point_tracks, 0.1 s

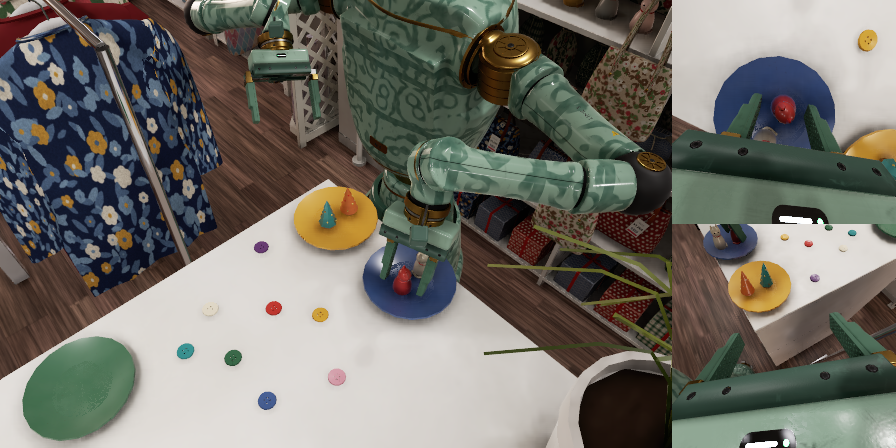R -95 -211 980, 15 99 -3, -93 13 -34, 110. L 113 91 844, -18 85 50, -86 -38 33, 56. Camera 729, -2 -66 -75
0: (276.5, 52.5, 0.983)
1: (317.6, 111.5, 1.002)
2: (252.5, 115.7, 0.958)
10: (422.3, 216.2, 0.784)
11: (382.5, 268.7, 0.856)
12: (423.9, 287.6, 0.831)

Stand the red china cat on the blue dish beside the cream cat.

10: (424.5, 205.1, 0.766)
11: (383.7, 259.7, 0.838)
12: (426.0, 278.7, 0.813)
